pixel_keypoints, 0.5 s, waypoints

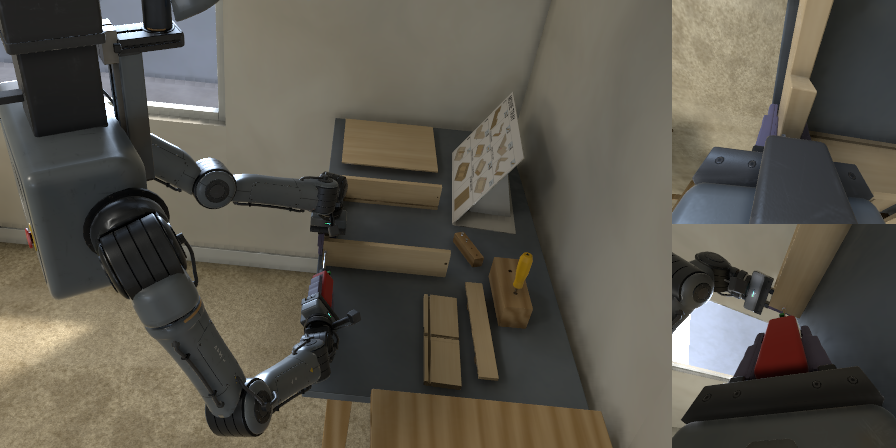R -34 163 1651, 4 -56 83, 51 72 47, 46. L -27 69 1830, -8 79 61, 100 9 1, 19. Base. Camera 1192, 8 -79 -61

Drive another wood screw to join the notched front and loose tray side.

R483636507481577508492600505 L492487496493539496486538496 B500500500
